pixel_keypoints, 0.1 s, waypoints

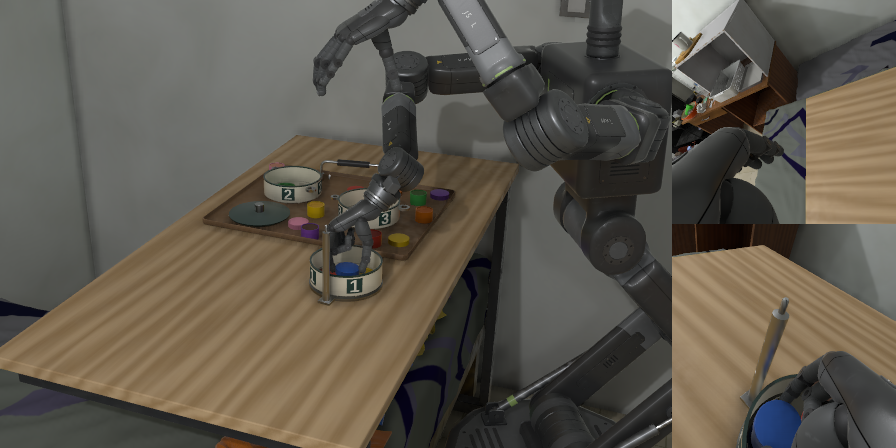R 21 85 1700, -2 100 9, -100 -2 5, 28, tips 16 16 124, 15 73 125, 6 45 63, -10 42 56, -22 41 51. L 36 -216 1316, -1 91 41, 100 -3 8, 96, tips 15 12 123, 21 -106 124, 4 -106 125, -13 -107 122, -28 -104 102. Base. Camera 832, 1 -91 -41

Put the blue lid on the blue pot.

R511481502517571503502570503t504539488i505464487m500500500r500501499l501500500 L523174500559290500485292500 B500500500
